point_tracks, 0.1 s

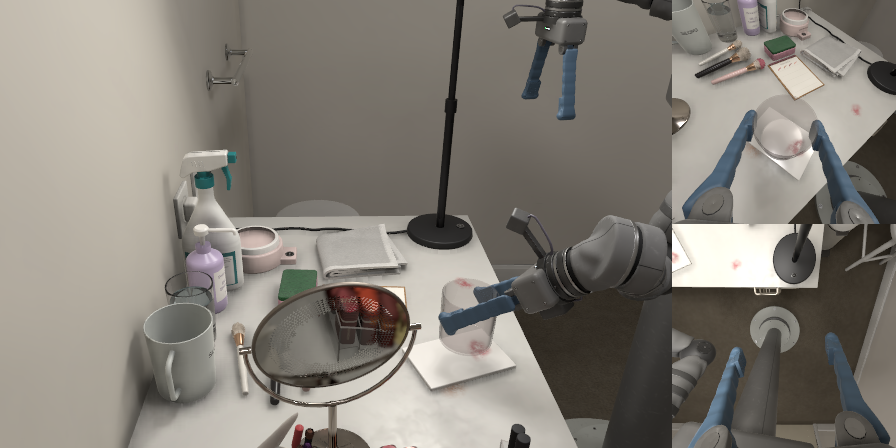R 407 -233 1160, 0 89 47, -19 -46 87, 124. L 198 127 900, -58 36 73, 66 -30 68, 83. Camera 637, 0 -88 -47
0: (557.1, 38.0, 1.104)
1: (566.2, 113.3, 1.097)
2: (528.8, 92.1, 1.222)
10: (533.9, 284.7, 0.813)
11: (484.9, 294.5, 0.935)
12: (449.3, 322.1, 0.865)

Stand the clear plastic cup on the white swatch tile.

10: (527.9, 299.5, 0.828)
11: (477.7, 309.6, 0.945)
12: (448.4, 333.2, 0.886)
